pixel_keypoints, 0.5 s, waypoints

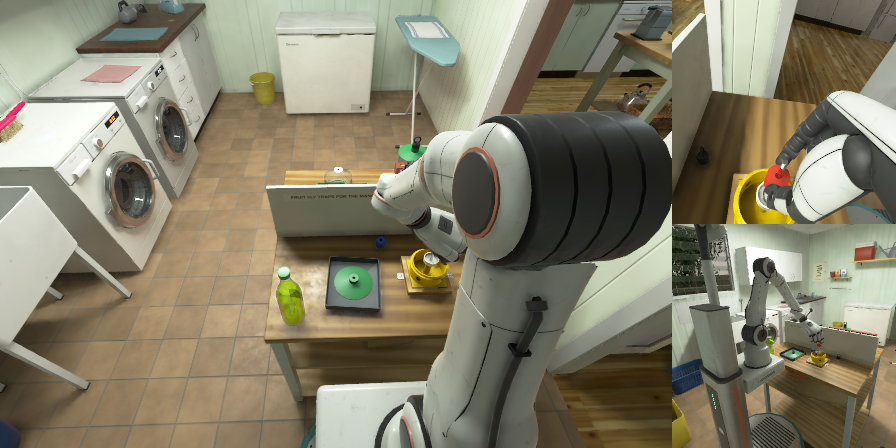R 285 53 834, 11 39 92, 95 24 -22, 13, tips 22 41 177, 22 88 179, 9 63 93, -14 60 83, -31 58 75. Base. Camera 827, 0 -67 -74

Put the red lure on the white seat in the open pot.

R606523549593542541600544545t501507498i501493498m500500500r500500500l501500500 B500500500
